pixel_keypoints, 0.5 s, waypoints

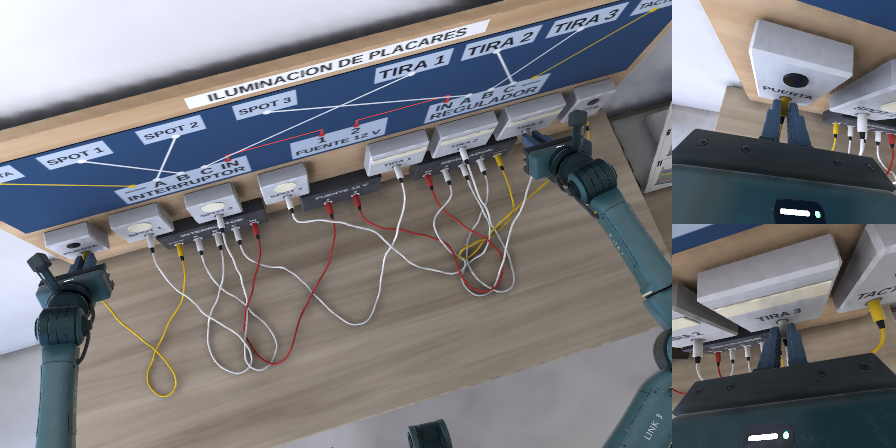R 384 -167 1185, -20 -46 86, 96 -27 8, 11. L -461 70 1115, -19 -43 88, 96 -26 8, 11. Base. Camera 1269, 0 -27 -96

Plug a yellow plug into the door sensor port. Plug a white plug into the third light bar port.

R725406499683376499704367500 L238607500263550500239559499
